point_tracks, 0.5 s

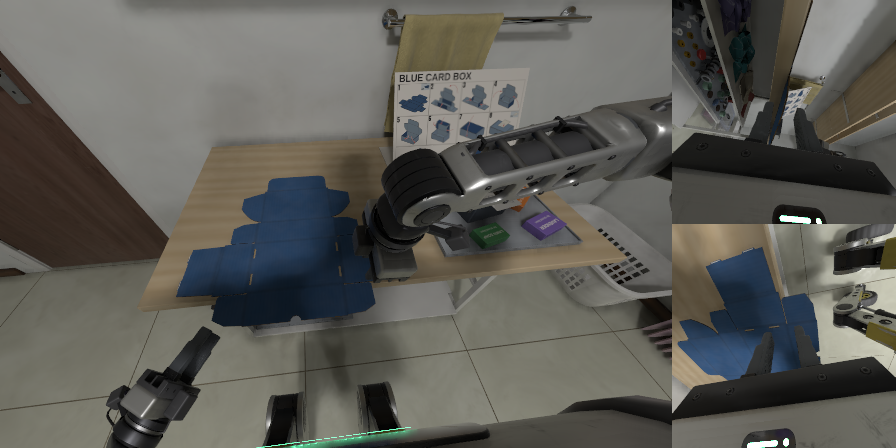R 62 71 407, -10 51 86, 9 86 -50, 30. L -246 218 437, 39 -69 61, 0 -66 -75, 30. Base. Head -6 49. Camera 473, 0 -66 -75
0: (390.3, 230.4, 0.304)
1: (367.2, 249.8, 0.419)
2: (371.9, 276.4, 0.394)
10: (152.0, 411.5, 0.364)
11: (200.9, 332.9, 0.418)
12: (212.0, 340.2, 0.456)
base: (0.000, 0.000, 0.000)
head: (-0.099, 0.852)

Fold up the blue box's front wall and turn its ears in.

0: (390.3, 230.3, 0.304)
1: (367.3, 249.7, 0.419)
2: (372.0, 276.3, 0.394)
10: (172.6, 380.8, 0.391)
11: (215.7, 310.4, 0.444)
12: (225.1, 319.0, 0.482)
